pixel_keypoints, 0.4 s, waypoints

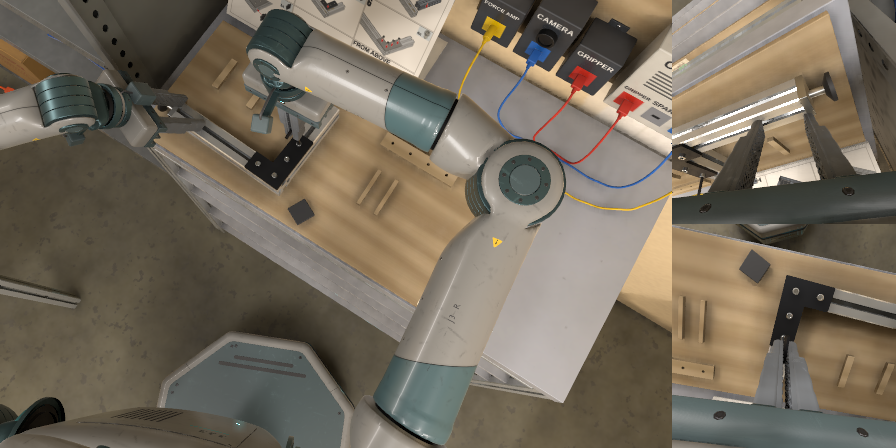R -71 -163 952, -1 24 97, -87 -48 12, 4. L -275 -207 1029, 44 -13 89, -60 -78 18, 50. Base. Camera 1867, 1 -24 -97

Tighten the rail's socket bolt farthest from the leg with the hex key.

R451305501457362500456347502 L305329504342312504365357503 B500500500
